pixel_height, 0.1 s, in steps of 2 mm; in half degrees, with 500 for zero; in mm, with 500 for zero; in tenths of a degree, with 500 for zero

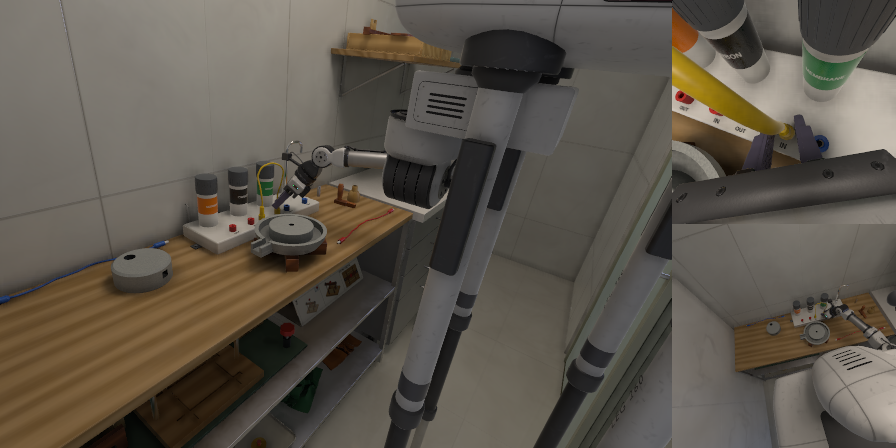R -149 447 1073, -63 78 6, 10 1 100, 28. Base. Camera 1325, 4 43 90, 100 -10 0

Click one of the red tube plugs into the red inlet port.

R277201440500500500500
